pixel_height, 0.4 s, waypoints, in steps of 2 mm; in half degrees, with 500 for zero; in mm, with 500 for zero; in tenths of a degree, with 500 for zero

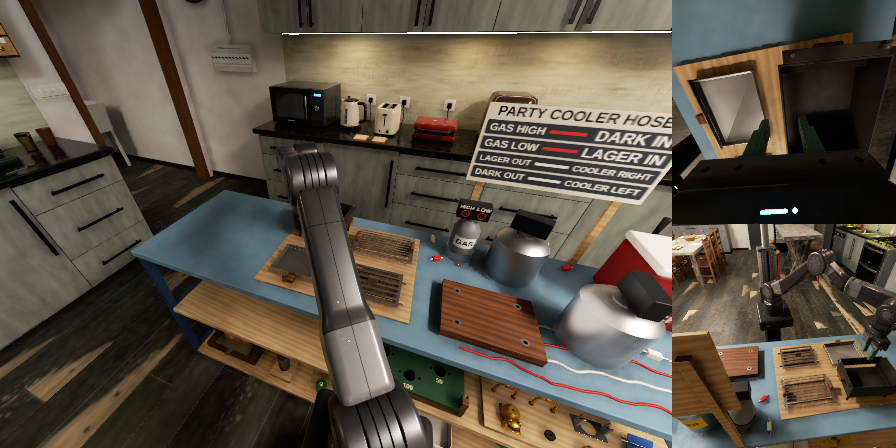R -97 535 826, 0 100 -1, 40 1 92, 41. Base. Camera 1517, 0 58 81, 100 0 0

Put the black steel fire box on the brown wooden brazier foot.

R315227455500500500500 B500500500
